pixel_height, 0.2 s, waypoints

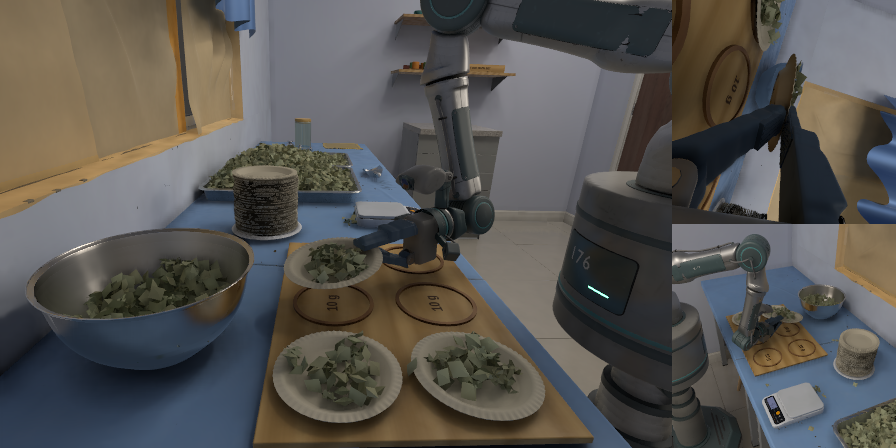R 54 238 566, -84 8 -53, -7 -100 -4, 1. Base. Camera 342, 1 33 94, 100 -3 0

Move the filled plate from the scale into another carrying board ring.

R357257084506500490499 B500499500
